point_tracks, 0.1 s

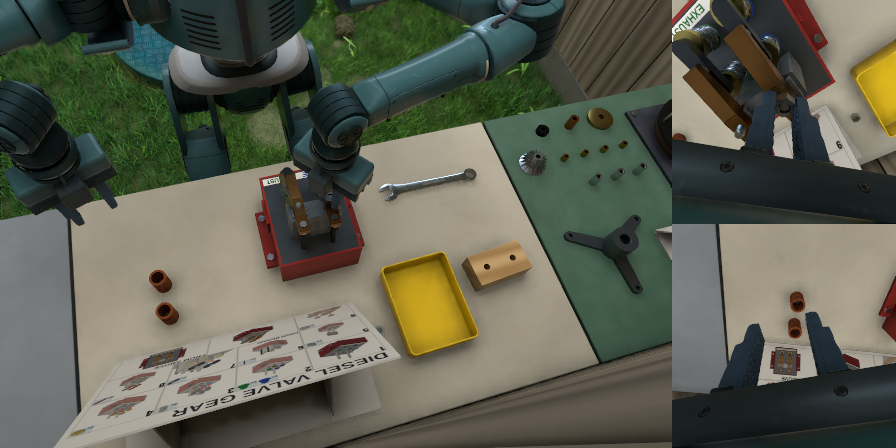R -353 -24 702, -6 43 90, 81 -50 29, 40. L -10 -45 788, -6 43 90, 83 52 -20, 16. Base. Camera 881, 5 -43 -90
0: (53.4, 161.9, 0.594)
1: (72.0, 217.0, 0.693)
2: (111.5, 196.8, 0.710)
10: (333.1, 154.7, 0.680)
11: (338.3, 201.3, 0.784)
12: (320.0, 190.1, 0.791)
base: (0.000, 0.000, 0.000)

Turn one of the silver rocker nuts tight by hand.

0: (53.7, 161.9, 0.593)
1: (72.2, 217.0, 0.693)
2: (111.7, 196.8, 0.710)
10: (334.7, 155.4, 0.681)
11: (337.5, 200.9, 0.786)
12: (323.7, 191.7, 0.792)
